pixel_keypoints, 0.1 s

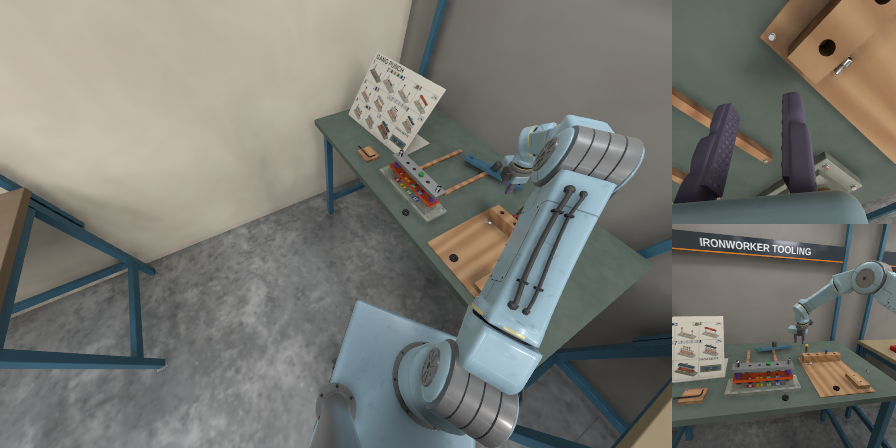R 590 -118 766, 20 56 81, -11 83 -55, 33. Camera 699, 0 -54 -84

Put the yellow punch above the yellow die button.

R704414497683445497688462498
